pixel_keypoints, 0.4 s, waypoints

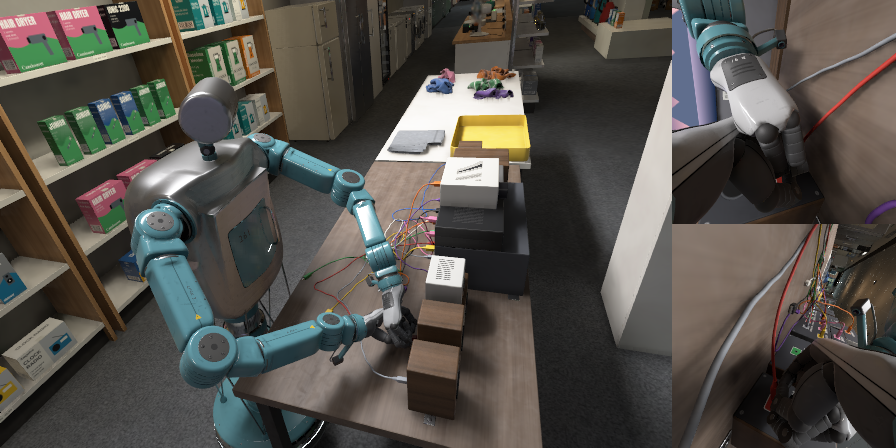R 185 284 1001, 91 40 -4, 27 -54 80, 0, tips 18 41 106, 20 50 107, 7 44 66. L 196 290 996, 66 73 18, 37 -52 77, 12, tips 17 -28 107, 17 -66 108, 6 -43 74. Base. Camera 830, -12 -84 -52

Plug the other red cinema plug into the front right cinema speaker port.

R522630499565663500565654500t498488500i498517500m500500503 L546620500577660503574677497t501500499i500500500m500500500 B500500500
